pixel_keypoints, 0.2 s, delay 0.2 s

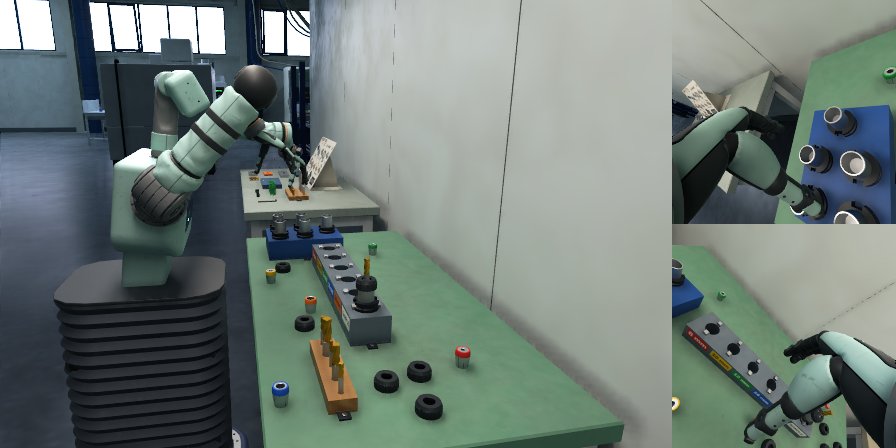R -173 -153 1361, -1 97 26, 98 -4 19, 81, tips 13 -10 103, 18 89 104, 3 90 105. L -137 -146 1725, -6 97 23, -48 18 -86, 81, tips 13 10 103, 18 -89 104, 3 -90 105. Camera 576, 1 -97 -26

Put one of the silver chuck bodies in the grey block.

R437354500 L459383506453436507467430509
